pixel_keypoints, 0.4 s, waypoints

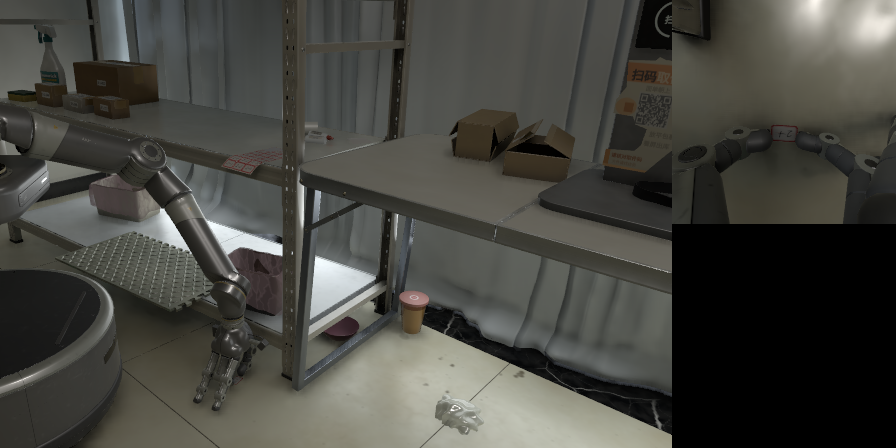R -273 423 1531, -2 92 38, -45 33 -83, 26, tips 0 -26 158, 30 125 156, 0 23 160, -30 123 159. Camera 957, 3 -93 -36

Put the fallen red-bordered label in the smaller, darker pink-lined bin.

R398675499406721502394738497t500498500i500500500m500502500r500505494
